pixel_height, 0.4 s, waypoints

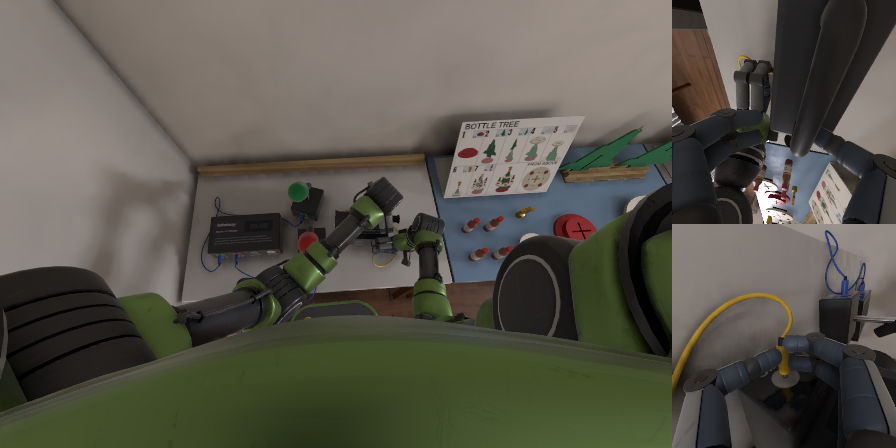R 140 948 277, -78 62 -6, -62 -78 1, 2, tips 0 -10 127, 12 8 131, -12 10 131. L 161 827 343, 21 96 -17, -2 18 98, 43, tips 0 31 130, 12 -29 130, -12 -29 131. Base. Camera 984, 0 93 37, 100 0 0

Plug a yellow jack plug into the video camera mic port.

R374246036501501500498t500506497i500493496m500492496 L383223142495500501499t500499503i500501500m500500500 B500500500
